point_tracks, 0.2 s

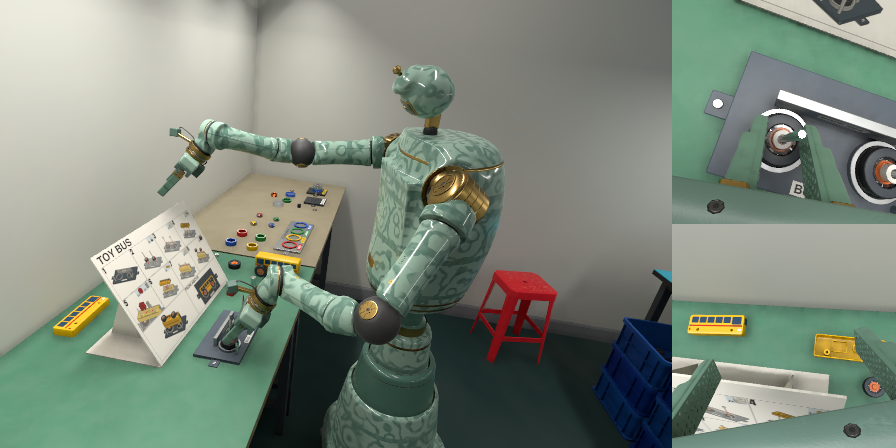R -497 -115 1190, -72 68 15, -17 -38 91, 110. L -271 283 1033, -65 70 29, 2 -37 93, 27. Base. Camera 720, 12 -92 -37
0: (193.5, 155.3, 1.172)
1: (161.6, 190.9, 1.131)
2: (170.7, 177.8, 1.249)
10: (257.0, 303.6, 0.998)
11: (231.3, 328.0, 1.055)
12: (226.5, 339.6, 1.011)
base: (0.000, 0.000, 0.000)

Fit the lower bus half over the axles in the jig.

0: (193.6, 155.4, 1.172)
1: (161.7, 190.9, 1.131)
2: (170.8, 177.8, 1.249)
10: (257.4, 299.8, 0.994)
11: (231.6, 324.5, 1.051)
12: (226.8, 336.0, 1.007)
